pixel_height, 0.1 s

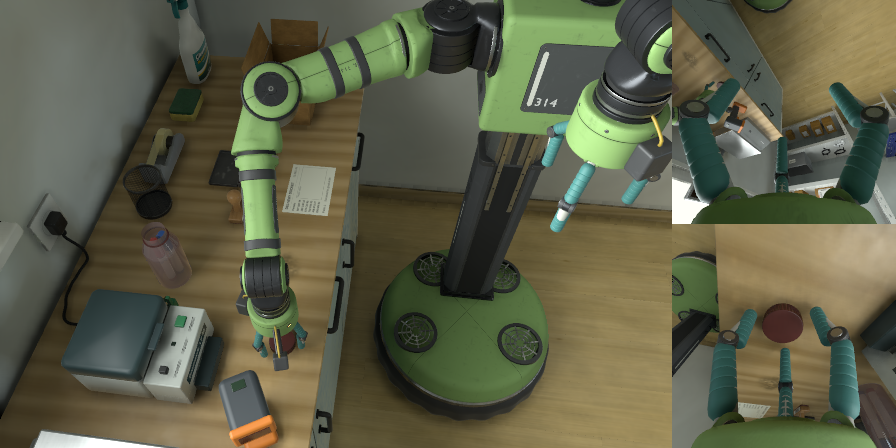R -126 942 428, 0 100 0, -73 0 -69, 68. L 275 501 406, 0 100 0, 99 0 -13, 102. Camera 965, -2 80 59, 100 2 0

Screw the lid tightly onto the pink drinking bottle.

R280339015500500500500 L575195464
